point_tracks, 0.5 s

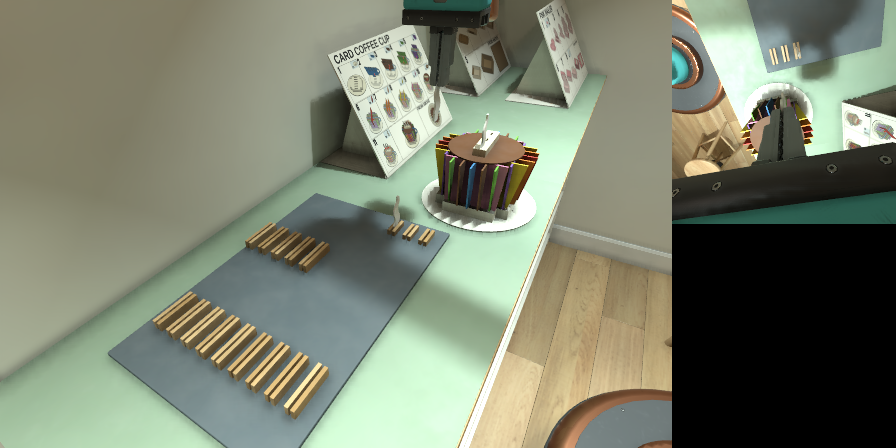R 158 -224 612, 5 82 57, -83 -28 48, 2. Camera 462, -5 -82 -57
0: (446.9, -15.4, 0.543)
1: (445.6, 76.6, 0.607)
2: (431.7, 75.1, 0.617)

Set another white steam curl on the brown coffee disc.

0: (506.1, -19.8, 0.612)
1: (498.9, 63.3, 0.676)
2: (486.7, 62.3, 0.685)
